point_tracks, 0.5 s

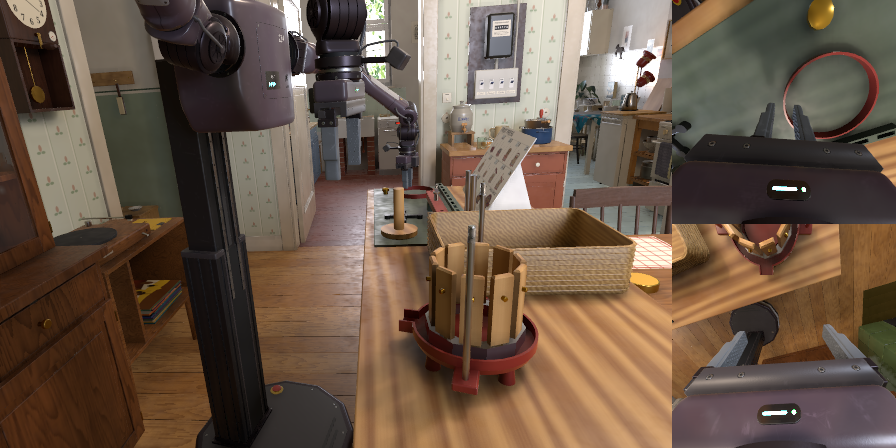R 13 -92 634, 6 95 31, -29 31 -90, 110. L 285 -158 1654, 6 95 31, 57 -29 77, 26. Base. Camera 447, -6 -95 -31
0: (339.2, 80.0, 0.597)
1: (354.1, 155.8, 0.693)
2: (330.8, 171.3, 0.575)
10: (406.2, 153.5, 1.617)
11: (408.8, 182.3, 1.672)
12: (403.9, 184.8, 1.637)
base: (0.000, 0.000, 0.000)

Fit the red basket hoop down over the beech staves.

0: (339.2, 80.0, 0.597)
1: (354.1, 155.7, 0.693)
2: (330.7, 171.2, 0.575)
10: (405.5, 162.0, 1.629)
11: (408.2, 190.3, 1.684)
12: (403.2, 192.9, 1.649)
